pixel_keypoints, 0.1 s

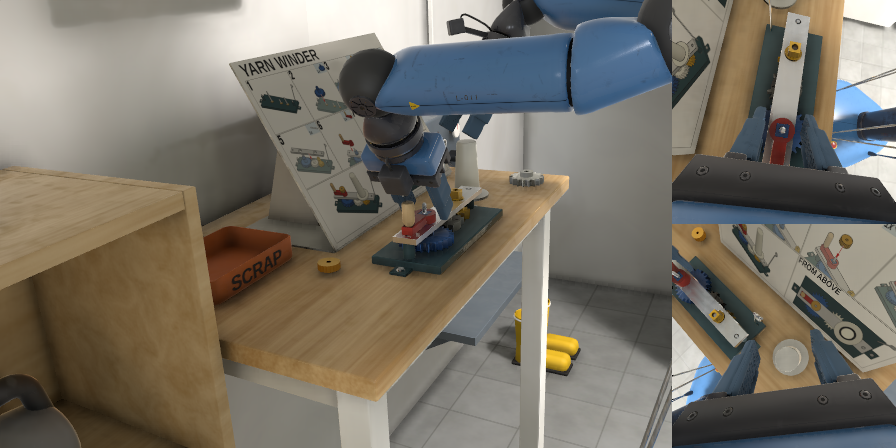R 205 -162 1108, -46 88 10, -37 -29 88, 62. L 122 -26 911, 36 58 73, 85 11 -52, 44. Base. Camera 357, -8 -94 -33

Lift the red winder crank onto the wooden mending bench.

R657253500 L562382500596471512580469489 B500500500
